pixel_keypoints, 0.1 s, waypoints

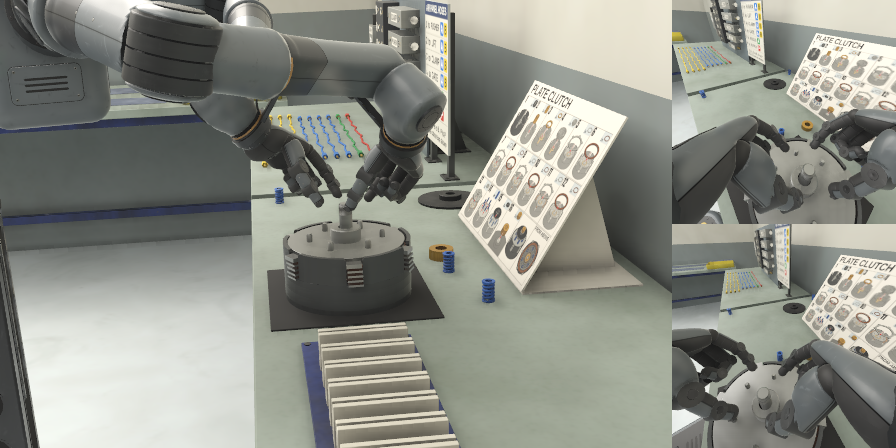R 44 -38 1271, -51 75 42, 53 -11 84, 35, tips 16 11 123, 27 81 125, 6 44 75, -13 40 66. L -19 -45 1297, 56 83 -5, -27 13 -95, 35, tips 17 -11 124, 27 -81 125, 6 -44 75, -13 -40 67. Base. Camera 493, -4 -96 -29

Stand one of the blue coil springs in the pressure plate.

R572367500516464496539458504t500491501i501512501m500505522r500500499 L443359500480458498491452502t500500500i500500500m500500500r500499499 B500500500
